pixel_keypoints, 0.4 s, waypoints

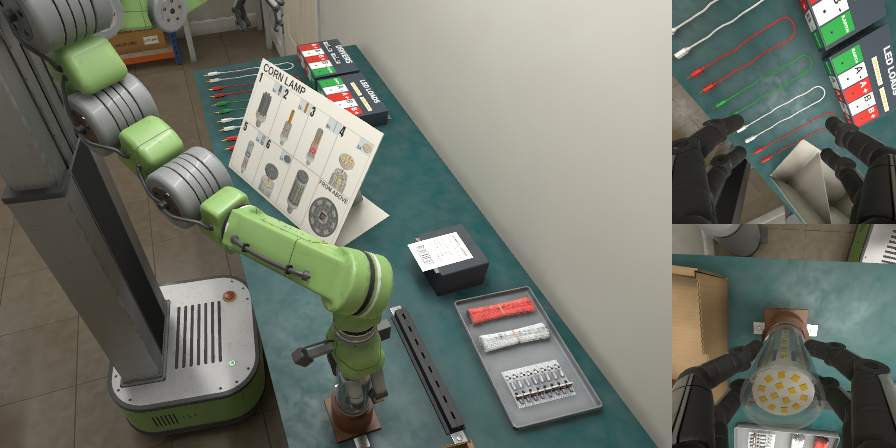R 29 247 797, 2 70 72, -37 -66 65, 38, tips 19 -27 145, 18 27 144, -18 26 145, -18 -27 145. L -205 -551 1393, 10 73 68, 97 8 -23, 80, tips 18 48 147, 18 -48 147, -18 -48 147, -18 48 147. Base. Camera 1656, -1 -69 -72

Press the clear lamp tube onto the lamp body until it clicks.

R519668495523747503511712491t499526490i502462484m502462484r502538483 L418138498445202497409201498t500500500i500499500m500499500r500501500 B500500500
